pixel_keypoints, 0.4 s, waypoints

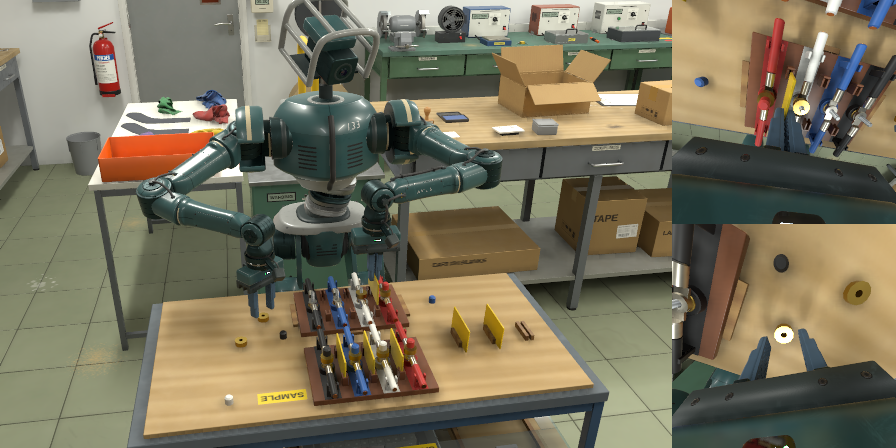R -176 201 1544, 0 90 44, -66 33 -68, 40. L 92 123 1561, -1 90 43, -99 6 -15, 3. Base. Camera 903, 0 -90 -44

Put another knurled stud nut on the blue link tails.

R424564502435621502417636502 L539509500534576500540576500 B500500500
